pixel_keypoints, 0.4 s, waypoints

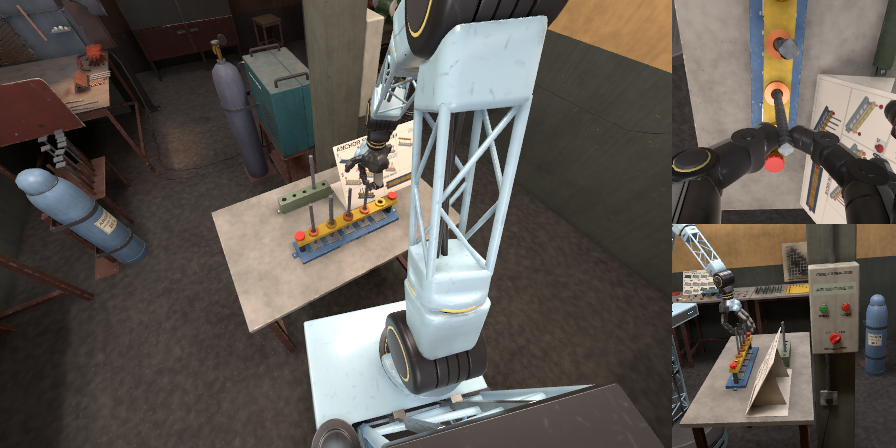R 116 -150 915, -3 53 85, -48 -75 45, 6, tips 0 -16 175, 30 96 176, 0 14 178, -30 95 176. Camera 929, 0 -58 -82

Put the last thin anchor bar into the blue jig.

R536401499531439502530435496t500499500i500500500m500501501r500500501
